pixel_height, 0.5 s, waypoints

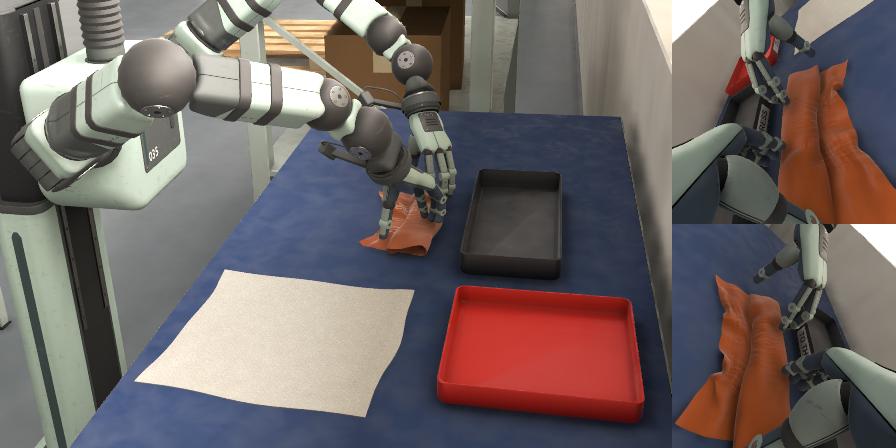R 82 568 1179, -4 100 5, 76 0 66, 80, tips 12 -7 104, 18 85 106, 4 85 105, -11 86 102. L 122 570 1327, -6 100 -2, -34 0 94, 80, tips 12 7 104, 18 -86 105, 4 -85 105, -11 -86 102. Base. Camera 606, -2 43 90, 100 4 0

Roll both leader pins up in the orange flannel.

R405224034t500500500i500500500m500500500r500500500 L423184034500500500499t500500500i500500500m500501501r500500500 B500500500
